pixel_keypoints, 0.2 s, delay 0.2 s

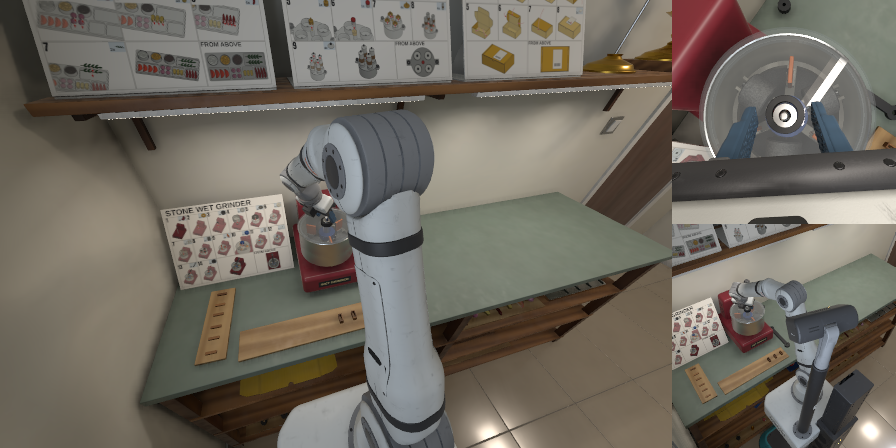R -35 -28 778, 29 43 86, 81 37 -45, 53. Base. Camera 731, 0 -78 -63

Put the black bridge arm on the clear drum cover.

R488427418489461420504468434 B500500500
